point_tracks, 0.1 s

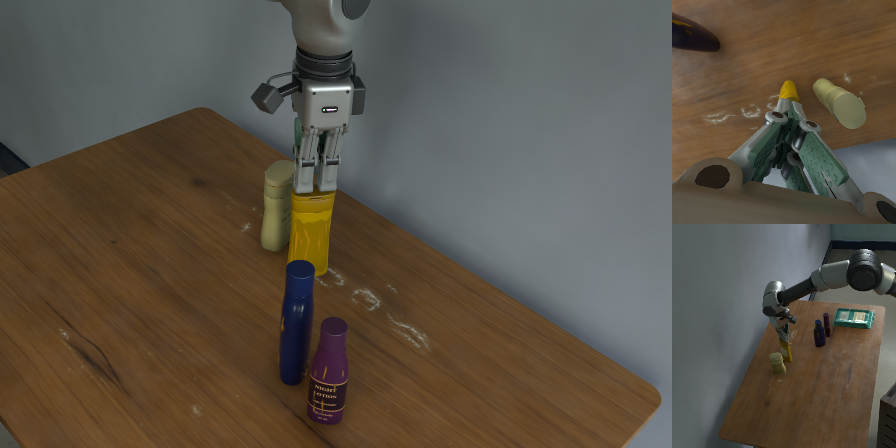R -26 -58 1010, -8 80 59, -24 -59 77, 0. Camera 716, 8 -80 -60
0: (320.5, 89.5, 0.939)
1: (315.9, 181.0, 1.002)
2: (312.3, 172.2, 1.018)

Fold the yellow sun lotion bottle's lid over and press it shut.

0: (319.0, 54.0, 0.907)
1: (318.1, 159.7, 0.955)
2: (307.0, 133.7, 1.002)
